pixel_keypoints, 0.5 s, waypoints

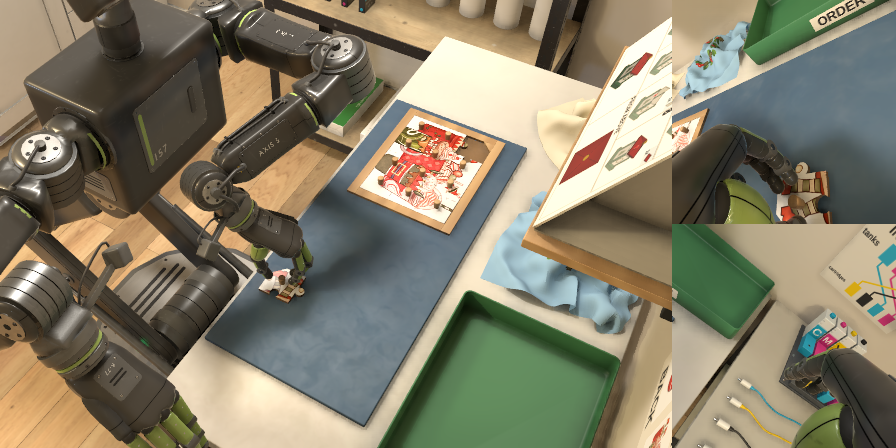R -209 232 823, -1 63 77, 86 39 -32, 96, tips 15 -12 123, 21 106 124, 4 106 125, -13 107 122, -28 104 102. L -93 85 1185, -1 64 77, -100 -6 4, 26, tips 15 -26 124, 24 -67 126, 6 -67 125, -10 -40 66, -22 -39 59. Base. Camera 1010, 0 -64 -77

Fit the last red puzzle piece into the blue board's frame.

R301721500 L441510505437575504453577505t500491500i500511500m500510500r500500499l500500499 B500500500
